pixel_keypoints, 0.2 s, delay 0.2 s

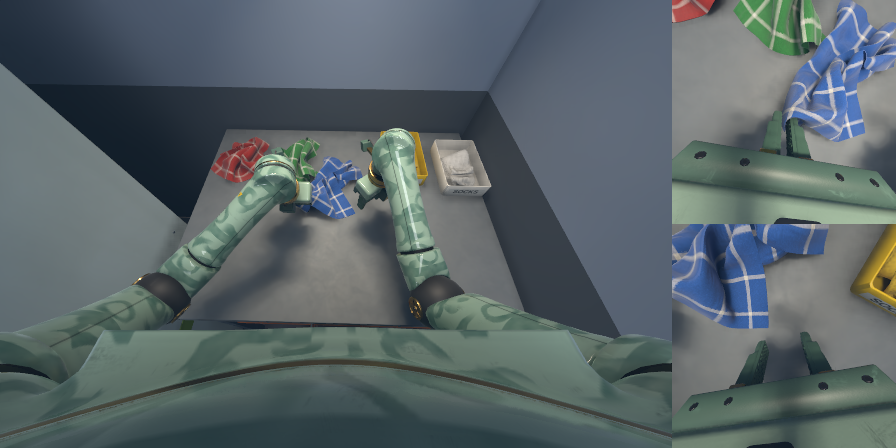R 92 -68 633, -10 35 93, 80 -53 29, 46. L -113 -65 632, 1 9 100, 100 2 -1, 9. Base. Head 0 60. Camera 1384, 0 -50 -87

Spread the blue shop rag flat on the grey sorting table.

R533434520515478512531459516 L449449499463465499455464499 B500500500
